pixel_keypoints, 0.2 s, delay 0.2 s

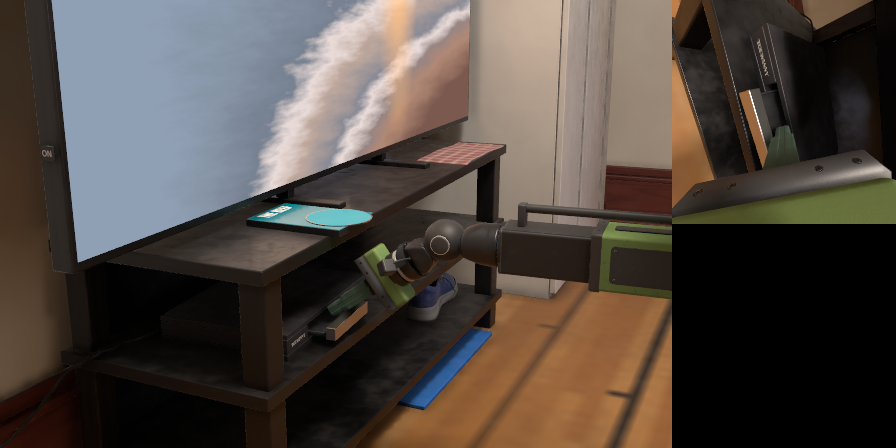R 1 154 1586, -73 49 47, -55 -84 3, 0. Camera 911, -2 -97 -25

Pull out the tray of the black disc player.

R552580499509635498501618498
